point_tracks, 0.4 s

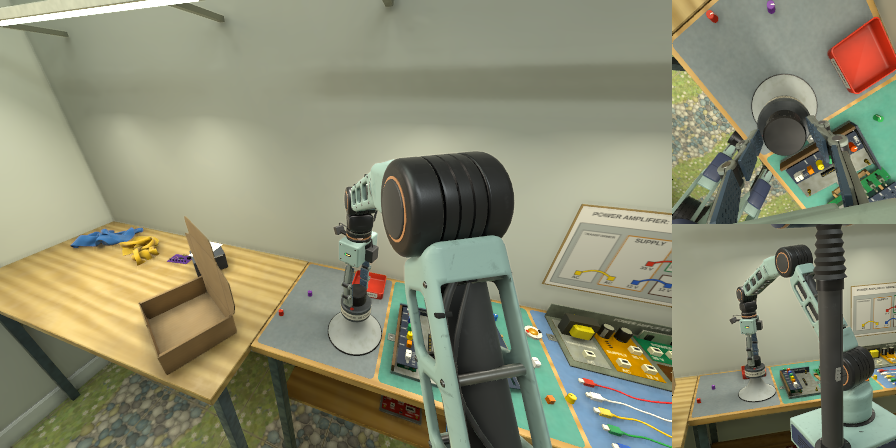R 58 192 713, 0 88 47, 61 -37 70, 69. Camera 673, 0 -88 -47
0: (356.9, 255.6, 0.657)
1: (346.3, 299.2, 0.682)
2: (363.5, 281.6, 0.744)

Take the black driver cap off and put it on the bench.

0: (357.2, 255.8, 0.656)
1: (346.5, 295.1, 0.695)
2: (364.0, 285.6, 0.729)
